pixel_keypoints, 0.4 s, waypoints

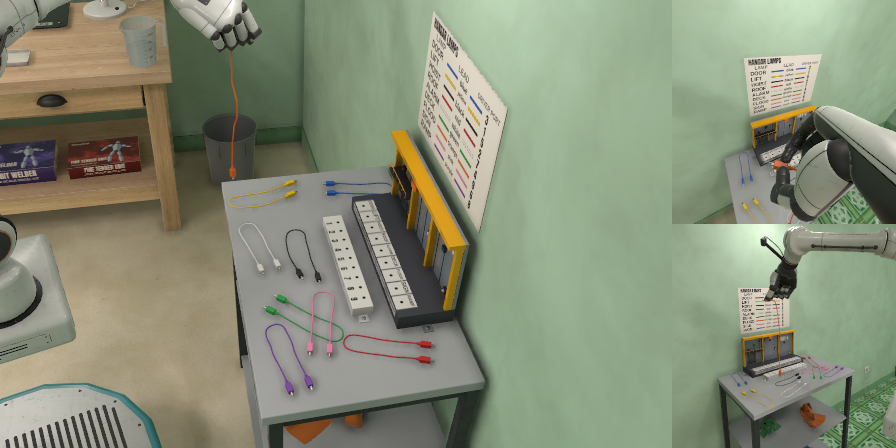R -214 -413 1606, 23 41 88, 84 38 -40, 0, tips 25 51 154, 26 79 157, 9 64 89, -14 61 79, -31 59 72. Base. Camera 2033, 4 -76 -65

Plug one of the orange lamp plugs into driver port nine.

R385175498401228498408231498t501507497i501493496m500500499r500500499l501500500
